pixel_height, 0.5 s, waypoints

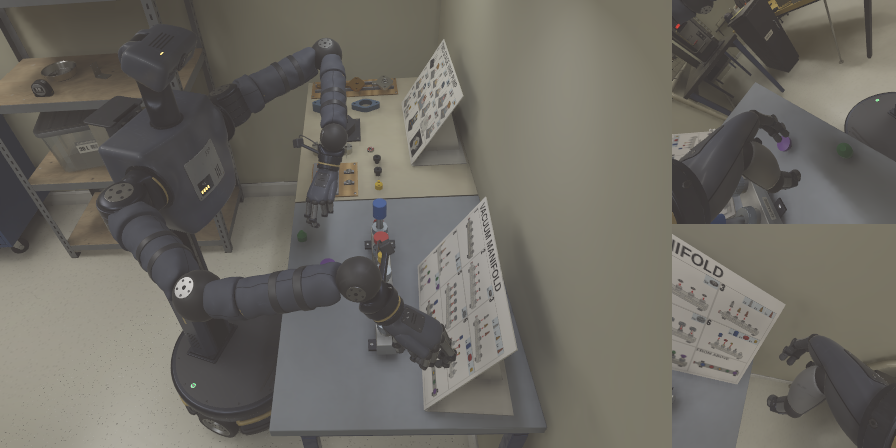R 99 799 477, 0 100 0, 95 0 -33, 58, tips 15 11 124, 24 83 125, 6 84 125, -10 40 66, -21 39 60. L -110 931 1003, 0 100 0, 39 0 92, 54, tips 15 -12 124, 24 -81 125, 6 -81 125, -10 -40 66, -22 -39 60. Base. Camera 1062, -5 69 72, 100 7 0

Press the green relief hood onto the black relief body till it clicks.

R419352263500500500501t500500500i500500500m500500500r500500499l500500500 L299224059500552500501t500500500i500500500m500499500r500500500l500500500 B500500500
